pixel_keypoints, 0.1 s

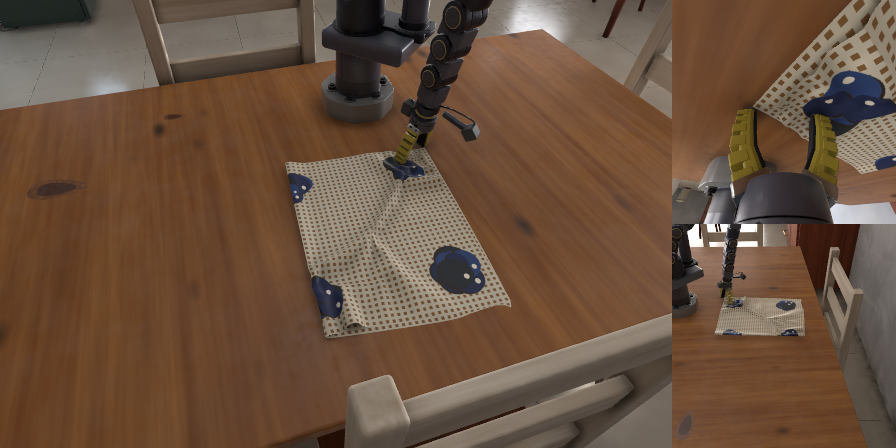R 156 -155 905, -13 59 80, -66 55 -51, 55. Camera 576, 0 -68 -74

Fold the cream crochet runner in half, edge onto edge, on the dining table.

R592315501584374499565397503
